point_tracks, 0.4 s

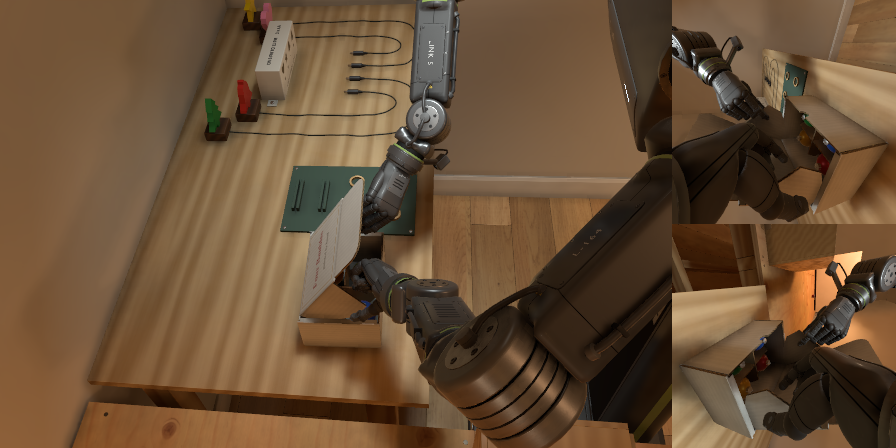R 46 -7 1079, -62 44 64, -7 79 -61, 20, tips 13 15 104, 13 58 105, 6 37 59, -8 33 52, -18 33 47. L 34 118 983, -61 45 65, -8 79 -61, 31, tips 12 -7 104, 13 -64 106, 5 -38 59, -8 -34 52, -18 -33 47. Base. Camera 983, -10 -62 -78
0: (409.9, 185.6, 1.002)
1: (362.0, 210.0, 1.092)
2: (361.0, 228.0, 1.067)
3: (0.013, 0.015, 0.104)
4: (0.013, 0.058, 0.105)
5: (0.006, 0.037, 0.059)
6: (-0.008, 0.033, 0.052)
7: (-0.018, 0.033, 0.047)
10: (408.7, 267.0, 0.905)
11: (355.3, 311.5, 0.967)
12: (357.1, 283.7, 0.999)
13: (0.012, -0.007, 0.104)
14: (0.013, -0.064, 0.106)
15: (0.005, -0.038, 0.059)
16: (-0.008, -0.034, 0.052)
17: (-0.018, -0.033, 0.047)
base: (0.000, 0.000, 0.000)

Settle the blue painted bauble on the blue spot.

0: (440.5, 181.5, 0.993)
1: (390.0, 206.7, 1.082)
2: (389.3, 223.4, 1.060)
3: (0.013, 0.019, 0.105)
4: (0.013, 0.059, 0.105)
5: (0.005, 0.036, 0.062)
6: (-0.008, 0.033, 0.054)
7: (-0.018, 0.033, 0.050)
10: (424.3, 263.3, 0.877)
11: (384.4, 313.6, 0.952)
12: (385.2, 288.4, 0.980)
13: (0.012, -0.013, 0.104)
14: (0.013, -0.066, 0.105)
15: (0.005, -0.037, 0.063)
16: (-0.008, -0.034, 0.055)
17: (-0.018, -0.033, 0.049)
